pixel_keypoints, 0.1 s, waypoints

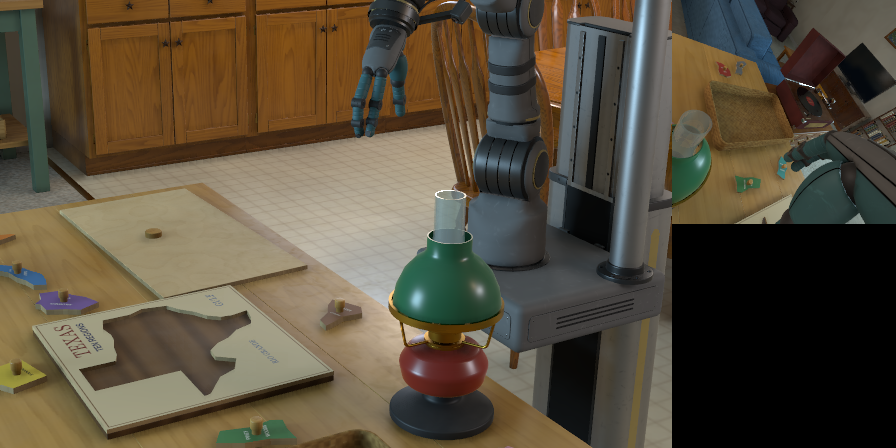R 60 -133 1388, 1 93 36, -47 33 -82, 81, tips 13 -11 103, 18 89 104, 4 89 106. Base. Camera 720, 1 -94 -34

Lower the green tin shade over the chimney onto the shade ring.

done
